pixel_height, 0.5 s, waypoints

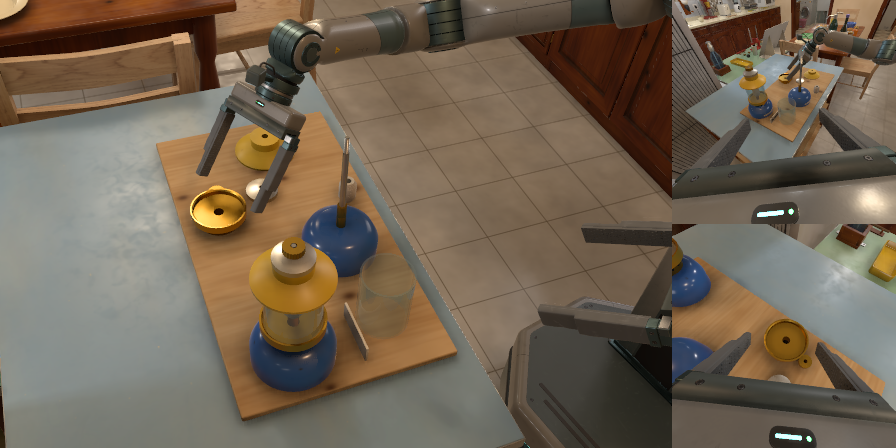R -139 848 881, -41 78 -48, -76 0 65, 121. L 304 626 527, -71 51 49, 53 -7 84, 128. Camera 929, 3 73 69, 100 -5 0

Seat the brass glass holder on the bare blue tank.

R217211037500499500500 L573272302500500500500
